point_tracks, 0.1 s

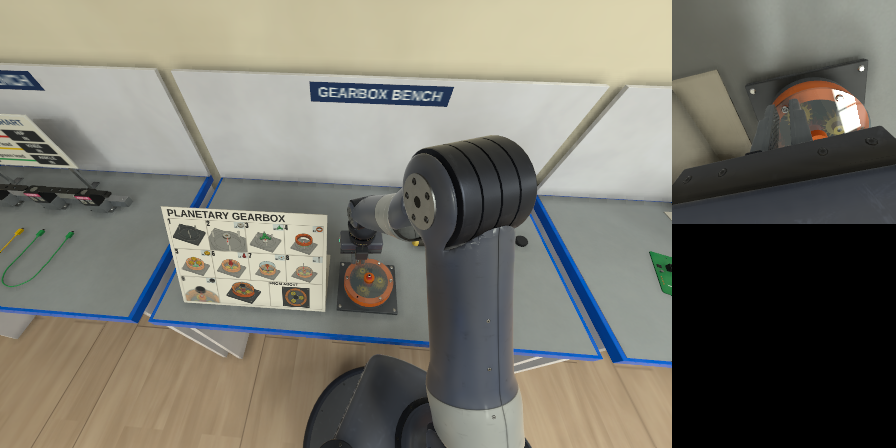R 67 106 767, 0 60 80, 100 0 0, 15. Base. Camera 751, 0 -61 -80
0: (360.6, 236.1, 0.671)
1: (351.4, 258.5, 0.767)
2: (363.2, 258.5, 0.767)
base: (0.000, 0.000, 0.000)

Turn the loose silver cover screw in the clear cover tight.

0: (360.5, 236.2, 0.671)
1: (351.3, 258.6, 0.767)
2: (363.0, 258.5, 0.767)
